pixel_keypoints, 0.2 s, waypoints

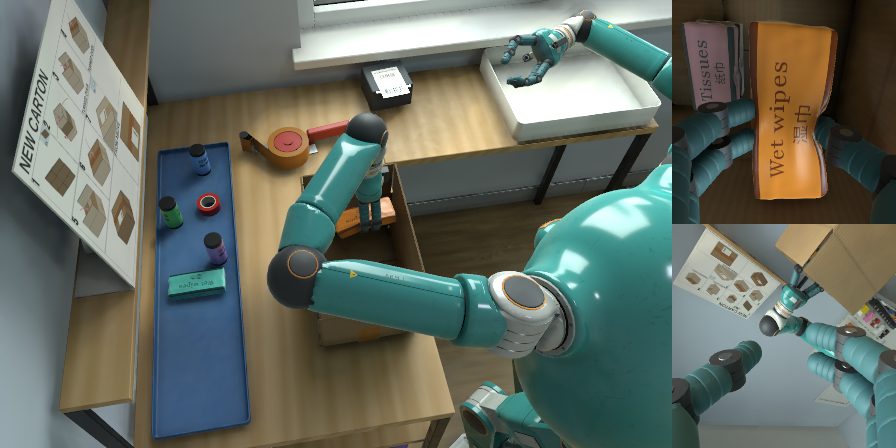R 394 -347 1289, -80 51 -30, 47 86 19, 30, tips 0 -24 145, 12 23 146, -12 24 147. L 62 -21 1183, 4 58 82, -16 -80 57, 36, tips 0 27 146, 12 -26 147, -12 -25 147. Base. Camera 1144, -2 -58 -81

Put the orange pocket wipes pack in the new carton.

R710235500669253500678283500t500500500i500500500m500500500 L529454538527494531530517539t500497499i500502499m500502499
